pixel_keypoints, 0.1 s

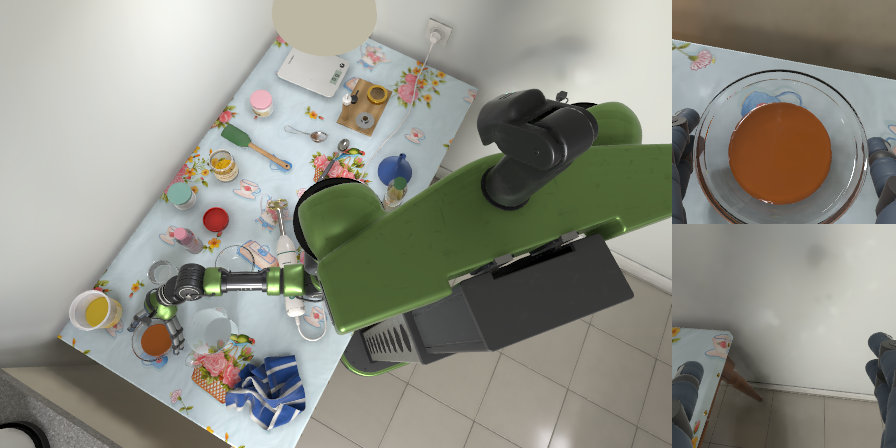R 605 -343 1240, 23 -51 83, 95 31 -7, 126, tips 0 -75 146, 12 74 147, -12 74 147. L -508 319 1166, -31 87 39, -93 -36 8, 126, tips 0 75 145, 12 -74 147, -12 -74 147. Base. Camera 1264, 3 -30 -95

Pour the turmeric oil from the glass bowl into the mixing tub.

R707346500i500500500m500500500 L326617500298654500342681500t500494500i500506500m500506500 B500500500
